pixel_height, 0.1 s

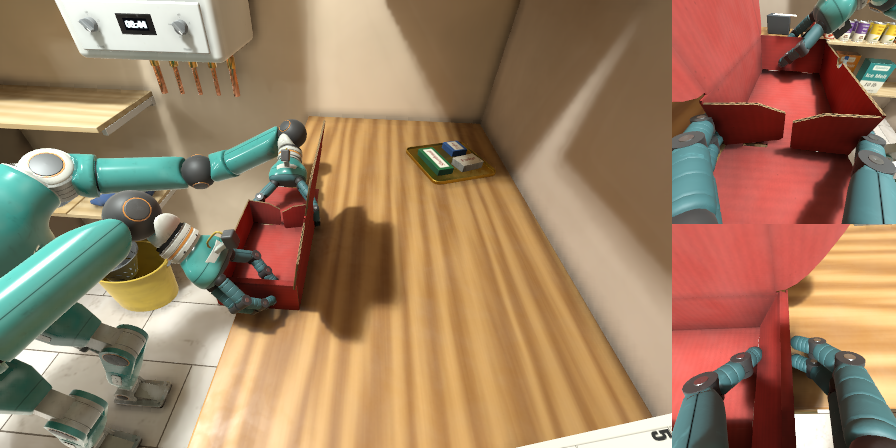R -116 456 329, 71 70 -5, -6 -1 -100, 30, tips 0 -33 146, 12 15 146, -12 14 147. L -112 462 541, -2 41 -91, -100 0 3, 126, tips 0 86 140, 12 -74 146, -12 -74 146. Base. Camera 492, 1 66 75, 100 -1 0

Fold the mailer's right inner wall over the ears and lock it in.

R265294035500501500497t500501500i500494500m500501500 L283217025501501501500t500460513i500544507m500537506 B500500500
